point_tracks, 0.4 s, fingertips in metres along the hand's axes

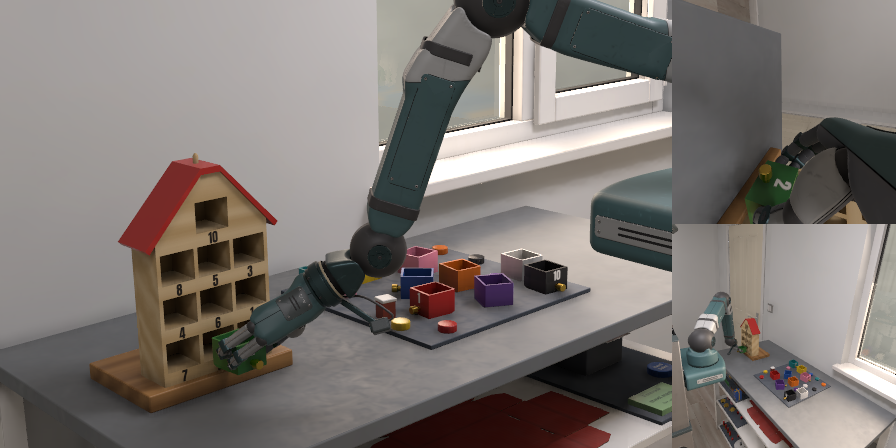R -121 178 1530, -51 53 68, -70 20 -68, 47, tips 16 13 124, 22 75 125, 4 75 125. Base. Camera 638, -3 -97 -26
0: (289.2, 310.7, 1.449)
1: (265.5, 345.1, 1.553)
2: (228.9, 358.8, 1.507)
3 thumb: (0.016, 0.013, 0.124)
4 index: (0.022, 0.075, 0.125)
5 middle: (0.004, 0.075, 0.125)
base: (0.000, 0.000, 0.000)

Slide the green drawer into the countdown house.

0: (284.7, 308.1, 1.453)
1: (257.4, 344.3, 1.552)
2: (228.6, 354.4, 1.517)
3 thumb: (0.016, 0.027, 0.122)
4 index: (0.021, 0.066, 0.124)
5 middle: (0.004, 0.069, 0.123)
